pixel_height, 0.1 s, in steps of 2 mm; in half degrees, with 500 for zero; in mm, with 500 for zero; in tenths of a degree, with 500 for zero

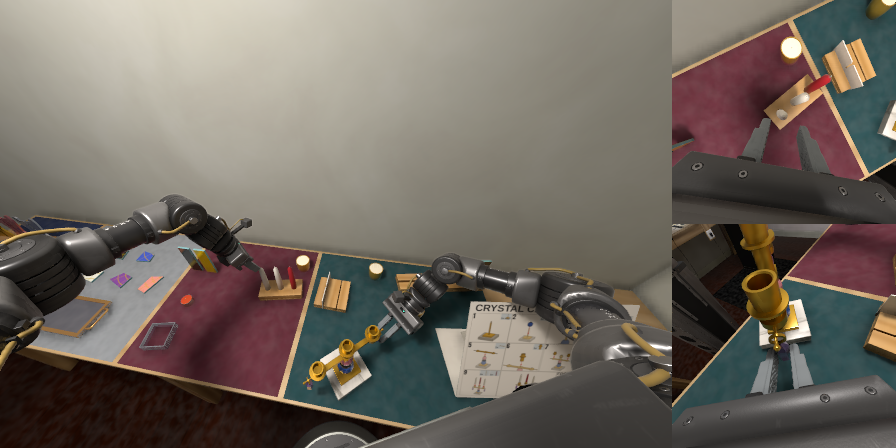R 132 700 268, -67 62 -40, -52 -1 85, 18. L -276 598 454, 26 94 22, 65 0 -76, 38. Base. Camera 1618, 0 68 73, 100 0 0

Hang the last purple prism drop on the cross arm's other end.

R379334459500500500520 L251263510 B500500500
